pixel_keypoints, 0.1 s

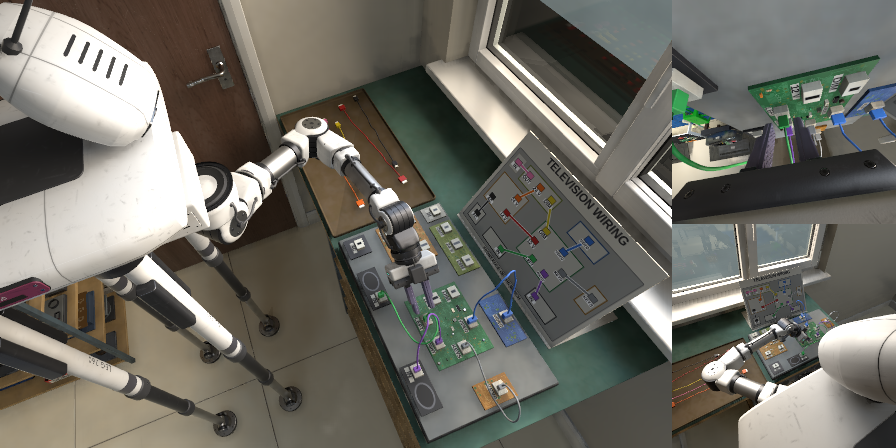R 206 193 959, 32 92 22, 93 -35 11, 27. Base. Camera 1006, -11 -54 -83

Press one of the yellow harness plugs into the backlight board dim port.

R573532492578606492596595492 B500500500
